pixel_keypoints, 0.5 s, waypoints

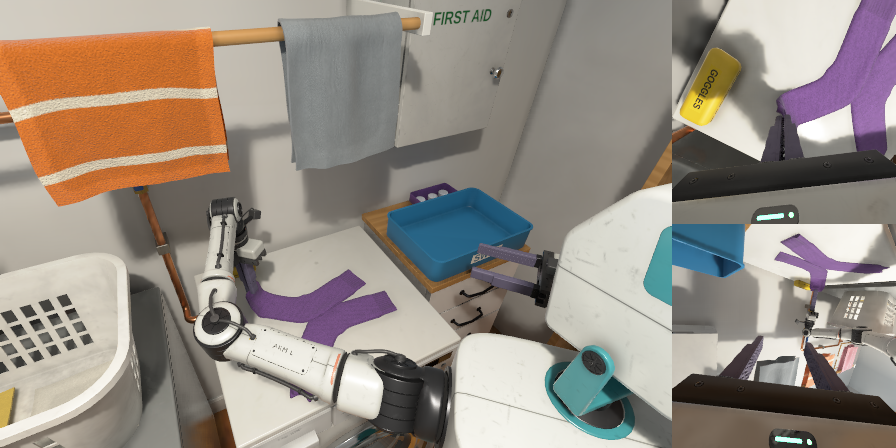R 322 82 796, -89 -24 39, -46 55 -70, 76. L -233 176 987, 9 80 60, 93 14 -34, 3. Base. Camera 808, 1 -80 -60

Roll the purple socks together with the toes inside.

R702576499646534500639574500 L421545420438597425435593428 B500500500
